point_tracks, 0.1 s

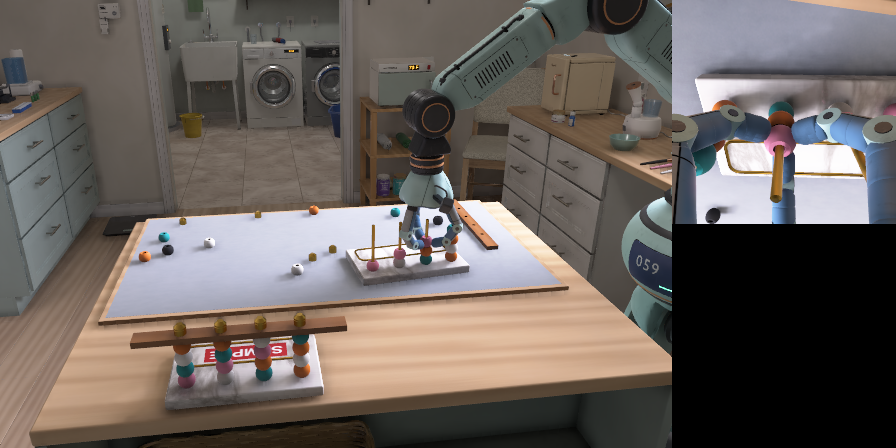R 166 41 1087, 4 92 40, -96 -8 27, 18, tips 0 -20 132, 13 8 132, -15 8 132. Base. Camera 516, -1 -92 -38
0: (425.3, 184.5, 1.039)
1: (433.9, 245.6, 1.082)
2: (413.5, 243.8, 1.092)
3: (0.000, -0.020, 0.132)
4: (0.013, 0.008, 0.132)
5: (-0.015, 0.008, 0.132)
base: (0.000, 0.000, 0.000)

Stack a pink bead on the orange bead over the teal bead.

0: (425.3, 184.4, 1.039)
1: (433.5, 245.5, 1.082)
2: (413.9, 243.8, 1.092)
3: (0.000, -0.020, 0.133)
4: (0.012, 0.008, 0.132)
5: (-0.014, 0.008, 0.132)
